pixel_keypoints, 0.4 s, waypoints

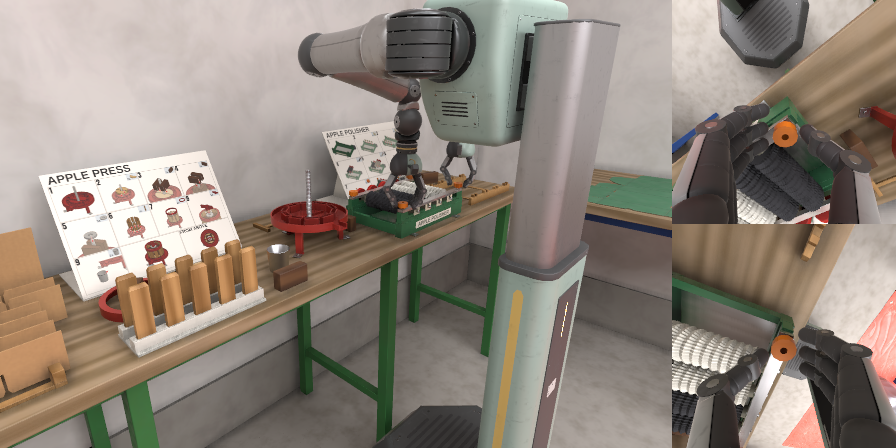R 416 -146 1513, 2 94 34, 94 10 -32, 35, tips 0 -27 145, 23 25 147, 0 25 146, -23 25 146. L 201 -65 1307, 1 94 33, -100 2 -5, 36, tips 0 28 145, 23 -25 147, 0 -26 146, -23 -25 146. Base. Camera 499, -1 -94 -34

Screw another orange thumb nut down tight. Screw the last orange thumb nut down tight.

R624382500617436487625434514t500500500i500500500m500500500r500499500 L570406502564468489571462515t500500500i500500500m500500500r500500500 B500500500
